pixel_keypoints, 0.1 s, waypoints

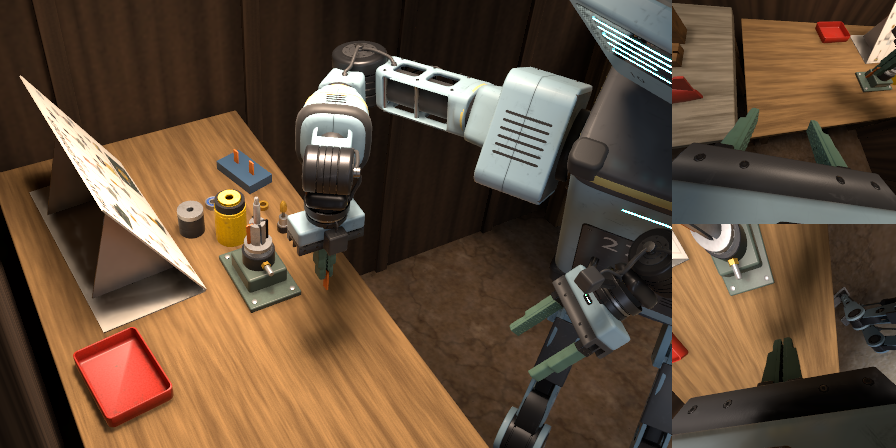R -20 73 1293, -4 73 68, 89 -28 35, 2. L 264 169 1085, -73 57 37, -16 -67 72, 68. Base. Camera 1078, 4 -73 -68

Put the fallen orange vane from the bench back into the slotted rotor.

R470443495465525500474529491 L766613500 B500500500
